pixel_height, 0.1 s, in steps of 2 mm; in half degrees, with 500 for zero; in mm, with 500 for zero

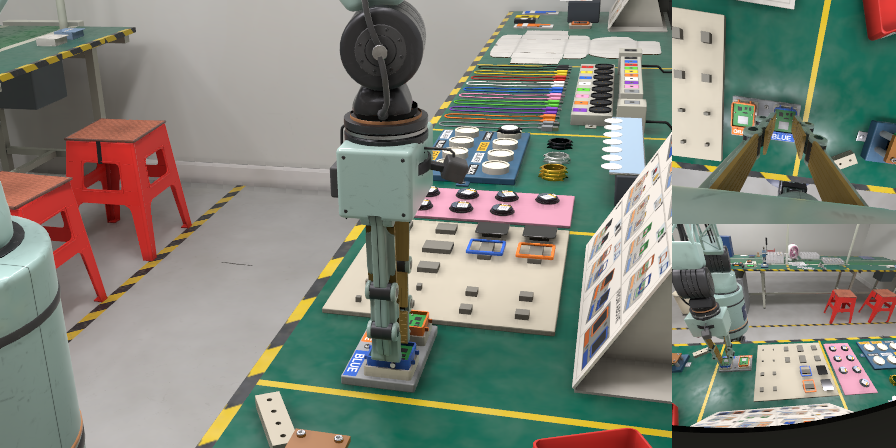R 44 512 938, 0 100 0, -28 0 -96, 35. Camera 1371, -1 37 93, 100 4 0

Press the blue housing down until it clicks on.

R390338425500500500499
